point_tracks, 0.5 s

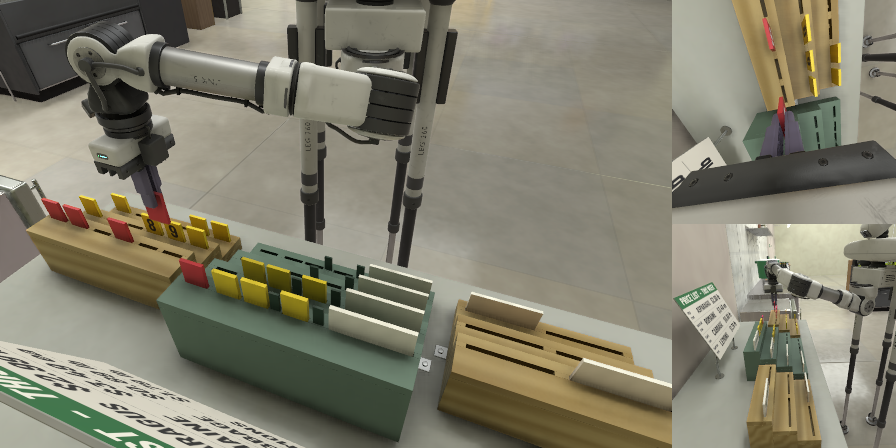R -298 -43 642, -3 77 64, 35 -59 72, 5. Base. Camera 623, 1 -77 -64
0: (128.8, 128.7, 0.565)
1: (146.3, 200.8, 0.633)
2: (156.9, 192.4, 0.651)
base: (0.000, 0.000, 0.000)

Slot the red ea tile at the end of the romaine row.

0: (195.7, 158.9, 0.554)
1: (207.2, 228.4, 0.623)
2: (214.5, 220.9, 0.638)
